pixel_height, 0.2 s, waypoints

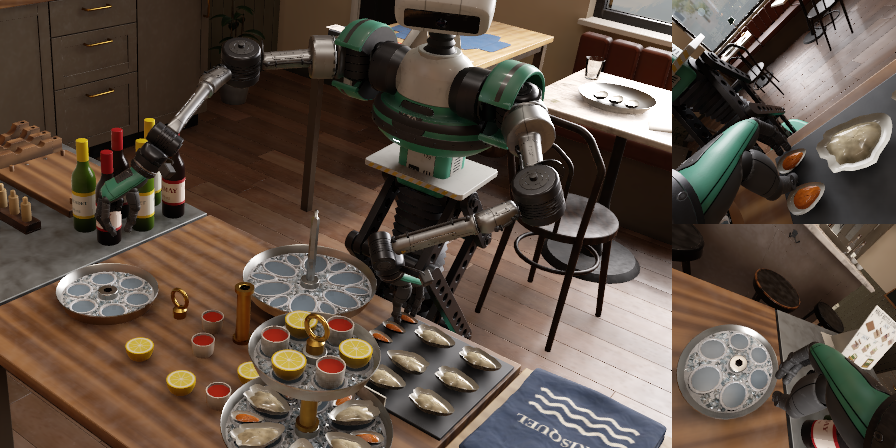R -389 923 1657, 1 100 1, -92 1 -39, 16, tips 15 31 124, 24 62 125, 7 62 125, -10 40 66, -21 39 60. L 250 1038 1577, 0 100 0, -63 0 -78, 34, tips 15 -22 124, 23 -71 125, 6 -71 125, -10 -40 66, -22 -39 59. Base. Camera 1061, 4 46 88, 100 -9 0

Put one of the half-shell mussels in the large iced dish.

R119227137500500500501t500500500i501500500m500500500r500500500l500500500 L404313024500500500501t500500500i501499500m500500501r500500500l500500499 B500500500
